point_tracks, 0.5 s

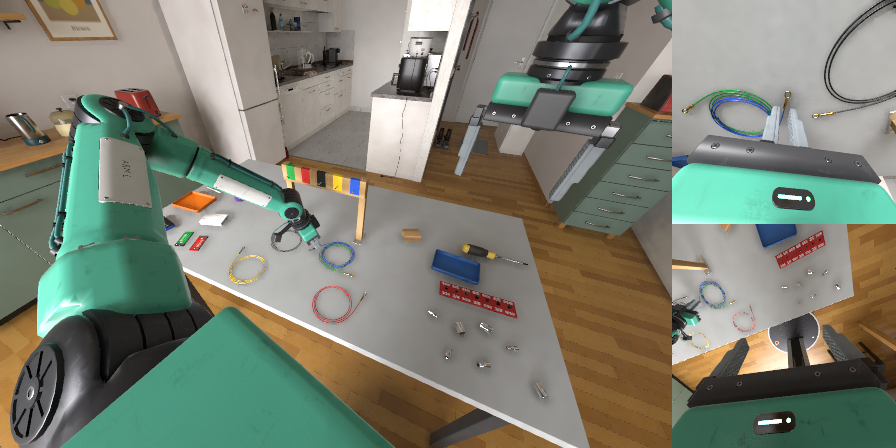R 245 -68 322, 0 76 65, 81 38 -45, 110. L -71 69 796, 30 60 74, -48 -58 66, 13. Camera 595, 0 -76 -65
0: (559.4, 77.0, 0.244)
1: (457.5, 164.1, 0.351)
2: (562.5, 190.0, 0.293)
10: (301.2, 221.8, 0.707)
11: (313.0, 239.5, 0.807)
12: (316.9, 245.3, 0.785)

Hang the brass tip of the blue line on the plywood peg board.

0: (559.7, 77.0, 0.244)
1: (457.6, 164.1, 0.351)
2: (562.6, 190.1, 0.293)
10: (301.7, 223.8, 0.713)
11: (313.5, 241.1, 0.813)
12: (317.3, 247.0, 0.791)
